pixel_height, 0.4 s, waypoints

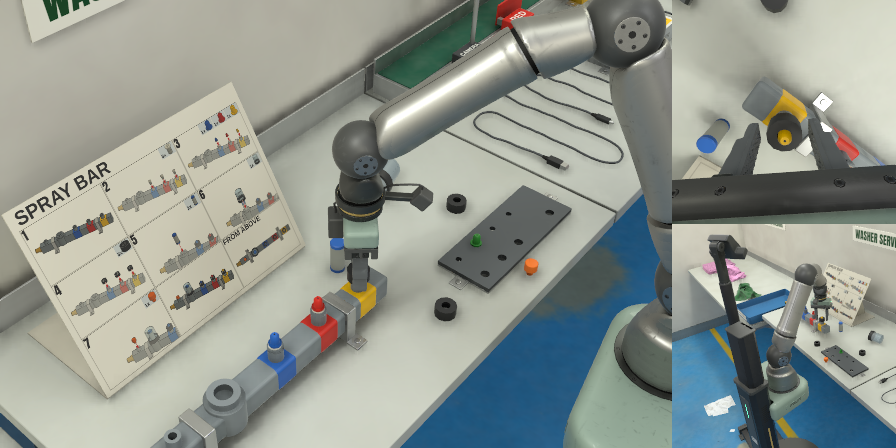R 36 949 963, 1 100 0, 2 0 -100, 49. Base. Camera 1047, 0 67 75, 100 0 0

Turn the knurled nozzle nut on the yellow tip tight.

R358269098500500500477 B500500500
